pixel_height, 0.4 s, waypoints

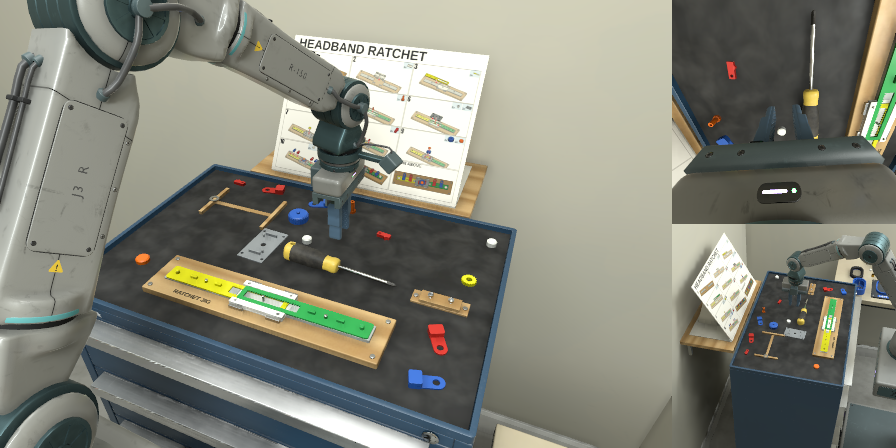R 6 478 682, 0 100 0, -39 0 -92, 24. Base. Camera 538, 0 57 82, 100 0 0

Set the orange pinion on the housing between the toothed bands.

R350191057500500500500 B500500500
